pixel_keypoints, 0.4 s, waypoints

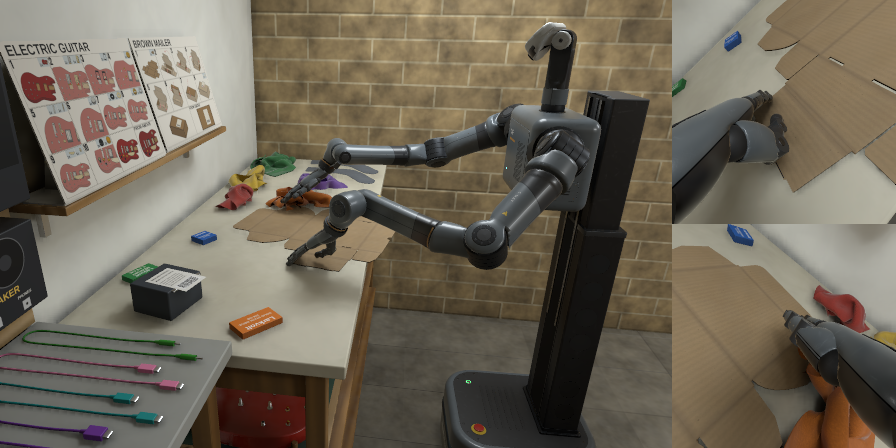R -88 -69 1799, 5 96 26, -100 4 1, 28, tips 58 103 74, 33 143 96, 6 153 102, -22 144 97. L -27 120 1395, 16 91 38, 89 4 -46, 52, tips 35 -81 92, 33 -143 96, 6 -157 97, -22 -145 96. Base. Camera 1465, 2 -93 -37

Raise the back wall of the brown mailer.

R474423498482472498471473497t501500500i500500500r500499500 L482505500500563501481561499t500500499i500499499m500507509r500503503 B500500500
